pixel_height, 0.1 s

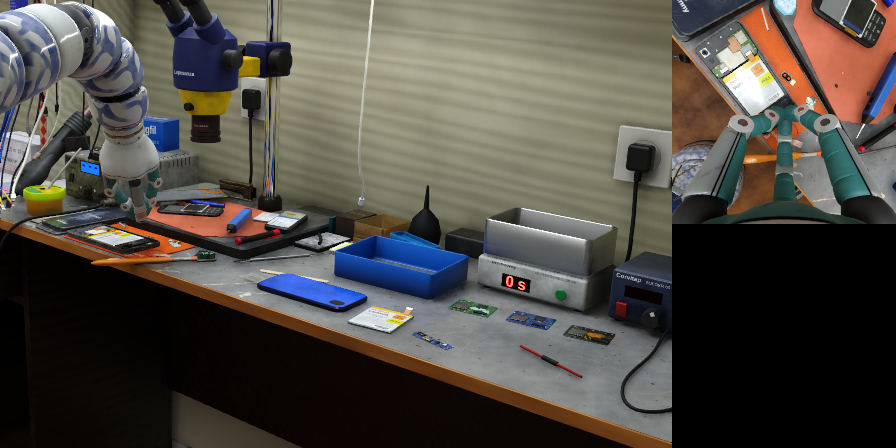R -299 358 1364, 4 90 43, 98 4 -17, 0, tips 0 -7 147, 7 3 147, -5 4 147. Camera 421, 1 26 97, 100 -4 0

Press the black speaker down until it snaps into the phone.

R129197094494500492587t500438504i553531504m445531504
